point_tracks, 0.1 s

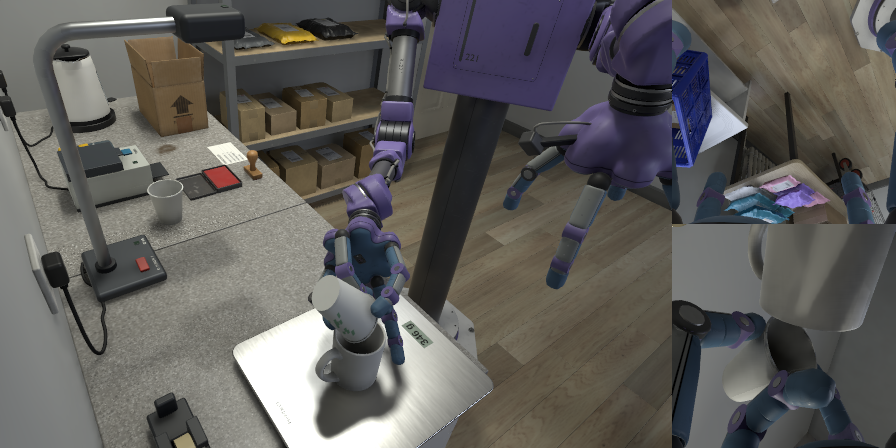R 26 128 631, -13 63 -76, 84 -34 -42, 55, tips 0 -36 177, 139 0 161, 0 38 179, 26 0 113. L 345 7 592, 8 77 64, -73 -39 56, 195, tips 0 110 179, 110 0 179, 0 -110 179, -110 0 179. Camera 642, 8 -80 -60
0: (360.0, 254.6, 0.722)
1: (331.6, 318.1, 0.646)
2: (375.9, 304.9, 0.615)
3: (0.000, -0.036, 0.177)
4: (0.139, 0.000, 0.161)
5: (0.000, 0.038, 0.179)
6: (0.026, 0.000, 0.113)
10: (618.2, 151.2, 0.516)
11: (512.8, 199.9, 0.653)
12: (682.5, 262.8, 0.532)
13: (0.000, 0.110, 0.179)
14: (0.110, 0.000, 0.179)
15: (0.000, -0.110, 0.179)
16: (-0.110, 0.000, 0.179)

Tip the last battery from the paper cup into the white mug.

0: (359.0, 253.7, 0.722)
1: (334.9, 315.8, 0.643)
2: (369.6, 304.4, 0.617)
3: (0.000, -0.030, 0.175)
5: (0.000, 0.029, 0.176)
10: (618.2, 151.2, 0.516)
11: (512.7, 199.9, 0.653)
12: (682.5, 262.8, 0.532)
